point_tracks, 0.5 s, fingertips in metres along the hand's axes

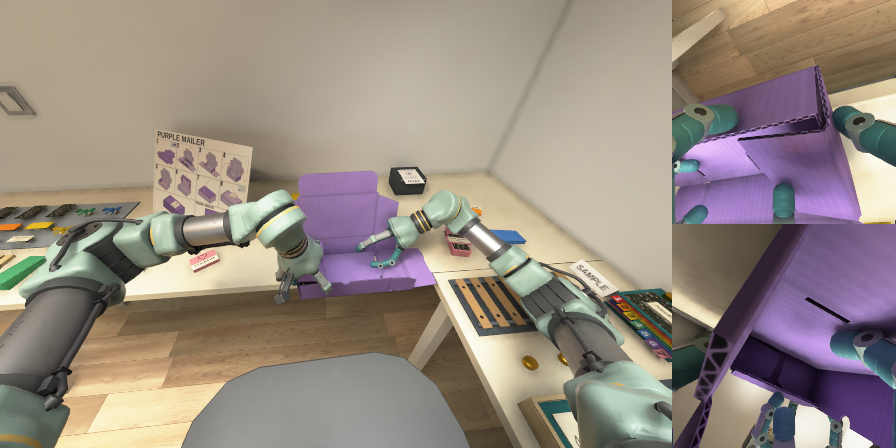R 86 74 637, -82 48 32, 8 64 -76, 74, tips 0 -45 147, 39 23 147, -38 22 146. L -58 124 546, 15 56 82, -95 31 -3, 75, tips 0 46 147, 40 -22 147, -39 -22 147. Base. Head -7 40. Camera 515, 0 -76 -65
0: (404.0, 229.2, 0.598)
1: (362.5, 237.6, 0.672)
2: (368.4, 261.8, 0.601)
3 thumb: (0.000, -0.045, 0.147)
4 index: (0.039, 0.023, 0.147)
5 middle: (-0.038, 0.022, 0.146)
10: (297.0, 251.7, 0.448)
11: (292.7, 280.1, 0.545)
12: (329.9, 268.0, 0.548)
13 thumb: (0.000, 0.046, 0.147)
14 index: (0.040, -0.022, 0.147)
15 middle: (-0.039, -0.022, 0.147)
base: (0.000, 0.000, 0.000)
head: (-0.122, 0.700)

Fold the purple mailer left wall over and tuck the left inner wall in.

0: (402.7, 232.7, 0.604)
1: (361.2, 238.4, 0.685)
2: (368.1, 267.6, 0.600)
3 thumb: (0.000, -0.043, 0.146)
4 index: (0.069, 0.029, 0.144)
5 middle: (-0.039, 0.023, 0.146)
10: (303.6, 242.2, 0.469)
11: (294.3, 279.3, 0.546)
12: (331.0, 269.4, 0.557)
13 thumb: (0.000, 0.043, 0.147)
14 index: (0.037, -0.023, 0.147)
15 middle: (-0.039, -0.023, 0.147)
